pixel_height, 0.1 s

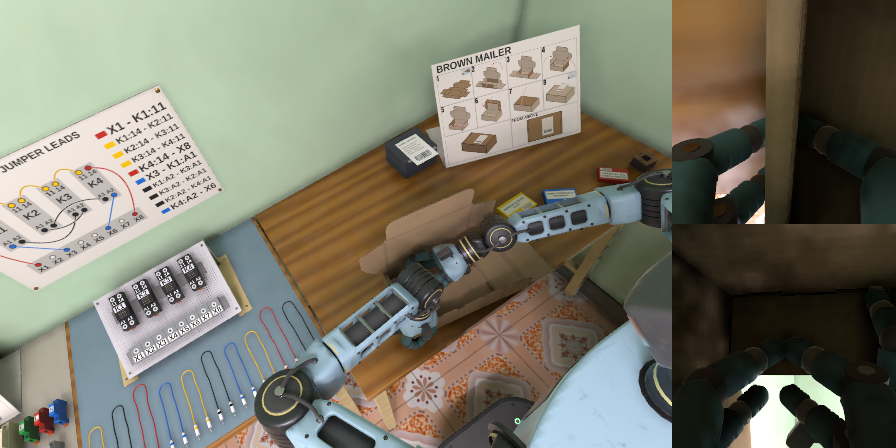R 30 814 425, -87 42 -26, 28 0 -96, 0, tips 19 -6 132, 19 7 132, -19 4 131, -19 -19 131. L 22 872 323, -7 100 -5, 91 9 40, 3, tips 18 12 128, 19 -7 128, -19 -5 133, -19 5 132. Base. Camera 888, -14 79 60, 98 18 0

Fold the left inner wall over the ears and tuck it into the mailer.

R401285073500500500500t500502500i500497499m500500500r500505500 L413336012499500500497t500488495i501521488m500535476r500465476 B500500500
